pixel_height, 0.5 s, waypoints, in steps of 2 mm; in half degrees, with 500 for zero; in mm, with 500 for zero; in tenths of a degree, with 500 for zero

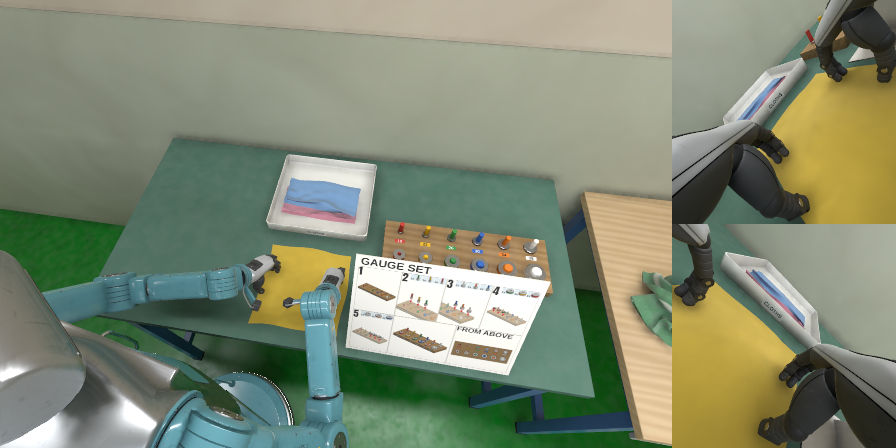R -26 979 367, 5 100 1, 31 -2 95, 58, tips 15 10 124, 21 83 126, 4 83 125. L -215 979 404, 3 100 1, -46 2 -89, 58, tips 15 -10 124, 21 -83 125, 4 -83 126. Base. Camera 1834, -2 86 52, 100 2 0

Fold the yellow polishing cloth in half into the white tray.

R333289427500500500490t500508500i500493500m500497500 L269277427500500500463t501475497i499516498m500510498 B500500500
